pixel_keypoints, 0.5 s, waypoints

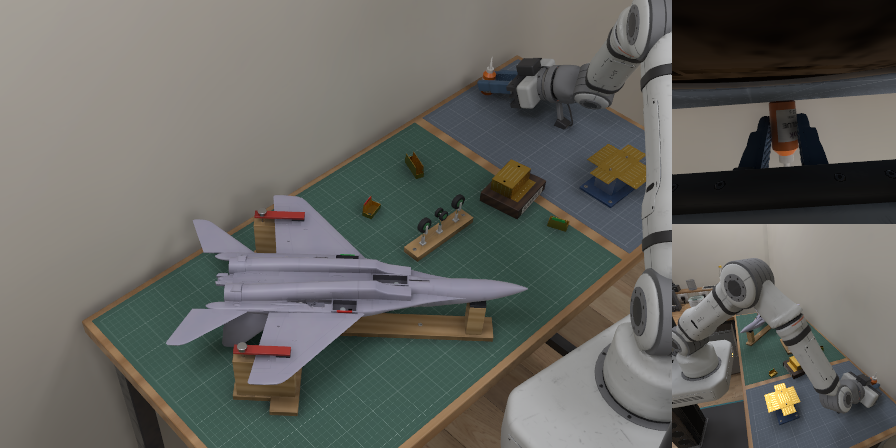R 299 -280 1811, -76 -14 63, -57 59 -56, 24. Camera 1131, 0 -70 -72

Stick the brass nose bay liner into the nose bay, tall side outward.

R707289499659275502644298497
